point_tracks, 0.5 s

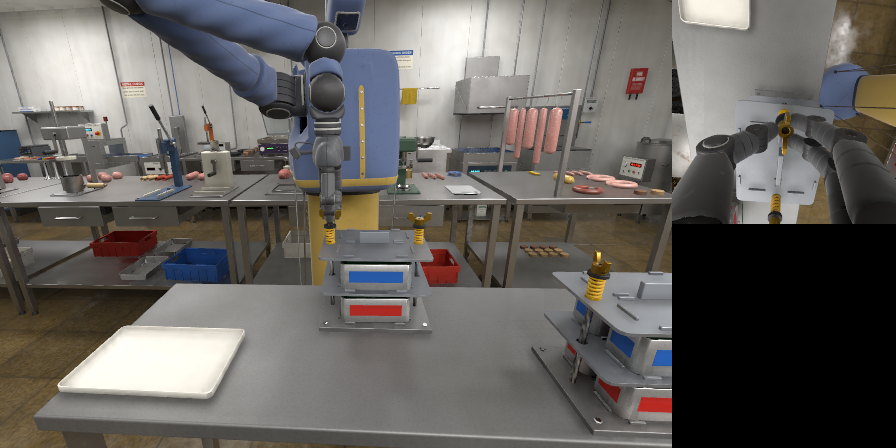R -14 -28 797, 2 95 32, 4 -32 95, 11, tips 0 -19 176, 15 15 177, -15 15 178. Base. Camera 485, -2 -95 -31
0: (327.6, 160.2, 0.758)
1: (328.7, 213.2, 0.782)
2: (329.5, 209.4, 0.811)
3: (0.000, -0.019, 0.176)
4: (0.015, 0.015, 0.177)
5: (-0.015, 0.015, 0.178)
base: (0.000, 0.000, 0.000)

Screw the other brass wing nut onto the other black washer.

0: (327.6, 161.4, 0.759)
1: (328.8, 213.6, 0.788)
2: (329.3, 211.1, 0.807)
3: (0.000, -0.014, 0.174)
4: (0.015, 0.012, 0.176)
5: (-0.015, 0.010, 0.176)
